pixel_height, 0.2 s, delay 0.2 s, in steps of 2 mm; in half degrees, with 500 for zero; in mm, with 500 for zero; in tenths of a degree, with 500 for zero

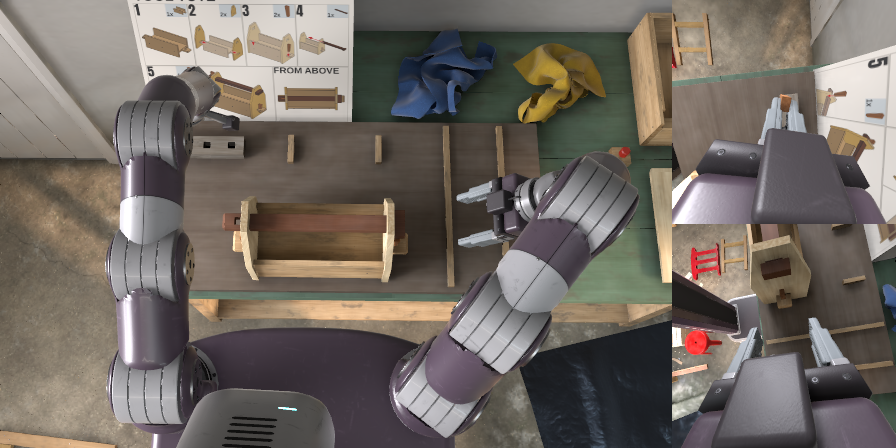R 215 1174 359, -63 77 1, 2 0 100, 68. L -332 1256 561, -42 90 8, 29 5 96, 11. Base. Camera 2192, -1 96 29, 100 1 0

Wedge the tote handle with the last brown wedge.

R467219509500500500500 L157135482494535501489 B500500500
